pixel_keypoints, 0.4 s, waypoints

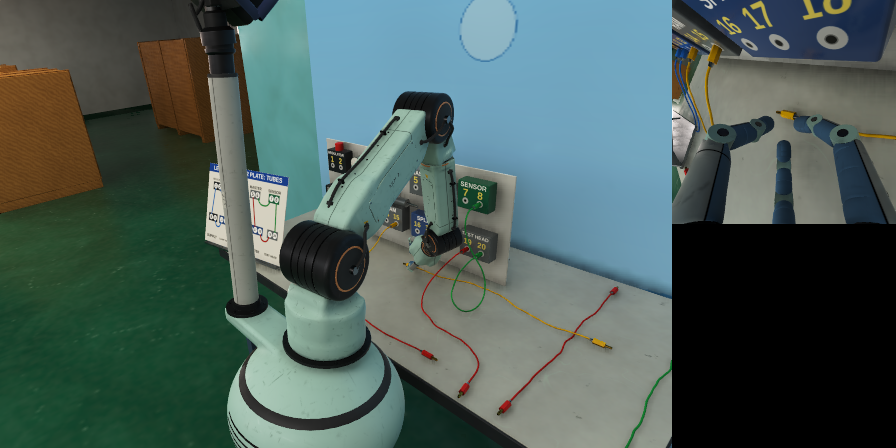R 249 105 1368, -10 27 96, 42 88 -21, 27, tips 0 -22 147, 19 11 147, -19 11 147. Base. Camera 738, -7 -91 -41

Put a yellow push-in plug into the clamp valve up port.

R588546543570547538579570538i500500500m500500500 B500500500
